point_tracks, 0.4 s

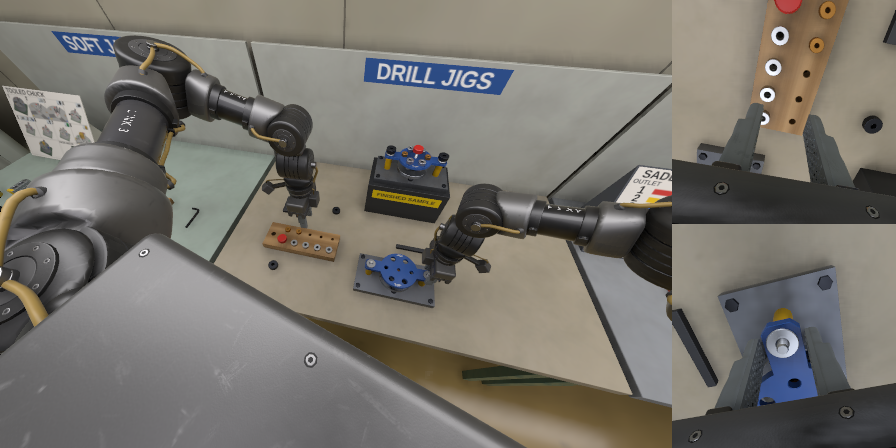R 272 147 655, 0 59 81, -23 79 -57, 37. L -91 -17 683, 1 59 81, 22 -79 57, 37. Base. Head 28 54. Camera 711, 0 -59 -81
0: (444.3, 253.6, 0.558)
1: (428.1, 264.5, 0.672)
2: (428.2, 282.2, 0.639)
10: (299.9, 189.4, 0.586)
11: (307.9, 210.4, 0.699)
12: (302.4, 224.8, 0.666)
base: (0.000, 0.000, 0.000)
head: (0.488, 0.942)

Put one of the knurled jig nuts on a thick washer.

0: (470.1, 254.1, 0.508)
1: (447.9, 265.9, 0.621)
2: (449.1, 285.2, 0.588)
10: (314.4, 182.5, 0.641)
11: (320.0, 202.0, 0.757)
12: (314.7, 217.0, 0.719)
